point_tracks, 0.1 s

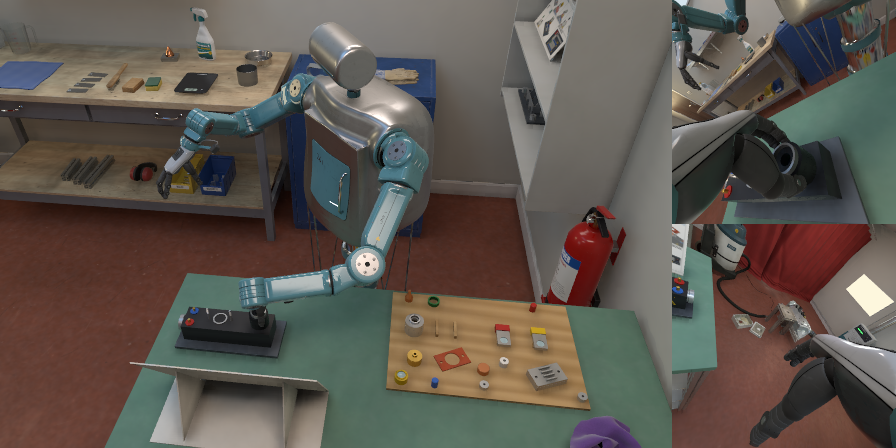R -489 -113 1772, 1 77 64, -83 37 -43, 96, tips 15 -12 123, 21 106 124, 4 106 125. L -215 251 1547, 1 77 64, 32 60 -73, 45, tips 17 -16 124, 24 -76 125, 7 -76 125. Base. Camera 1283, -1 -77 -64
0: (173.9, 155.3, 1.696)
1: (198.3, 181.2, 1.797)
2: (163.8, 193.6, 1.747)
3: (0.015, -0.012, 0.123)
4: (0.021, 0.106, 0.124)
5: (0.004, 0.106, 0.125)
10: (252.8, 283.0, 1.470)
11: (260.0, 321.9, 1.523)
12: (254.9, 305.0, 1.571)
13: (0.017, -0.016, 0.124)
14: (0.024, -0.076, 0.125)
15: (0.007, -0.076, 0.125)
base: (0.000, 0.000, 0.000)

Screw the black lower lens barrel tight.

0: (173.8, 155.3, 1.696)
1: (198.2, 181.2, 1.797)
2: (163.8, 193.7, 1.747)
10: (252.7, 282.7, 1.470)
11: (257.9, 319.9, 1.527)
12: (256.9, 306.3, 1.565)
13: (0.016, -0.040, 0.119)
14: (0.023, -0.065, 0.123)
15: (0.006, -0.065, 0.122)
